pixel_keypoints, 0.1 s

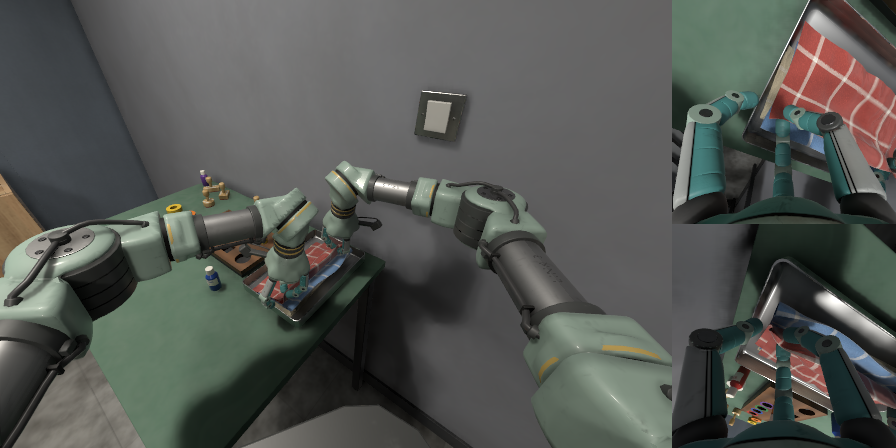R 7 66 748, -7 66 75, -61 57 -55, 20, tips 0 -36 147, 8 2 146, -9 4 146. L -120 159 613, -18 74 65, -37 -66 65, 23, tips 0 8 146, 35 -20 147, -8 -6 146. Base. Head -19 35. Camera 534, 0 -82 -57

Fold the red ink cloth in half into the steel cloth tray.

R505491501503529495498536506t500499500i495500498m505499497 L451549500447592492450607508t500496498i501500500m504504498 B500500500
